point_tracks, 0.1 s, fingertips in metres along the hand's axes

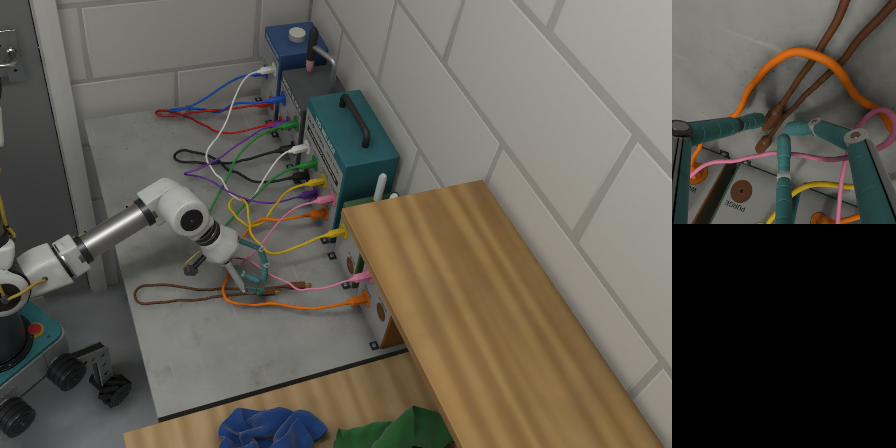R -172 126 1647, 44 52 74, -16 -76 63, 17, tips 0 -29 199, 7 4 200, -7 4 200. Base. Camera 1372, 13 -65 -75
0: (229.9, 253.2, 1.558)
1: (259.6, 285.8, 1.635)
2: (258.1, 272.3, 1.658)
3 thumb: (0.000, -0.029, 0.199)
4 index: (0.007, 0.004, 0.200)
5 middle: (-0.007, 0.004, 0.200)
base: (0.000, 0.000, 0.000)

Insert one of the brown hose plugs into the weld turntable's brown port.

0: (234.3, 256.1, 1.565)
1: (263.7, 288.5, 1.642)
2: (262.1, 274.8, 1.665)
3 thumb: (0.000, -0.030, 0.199)
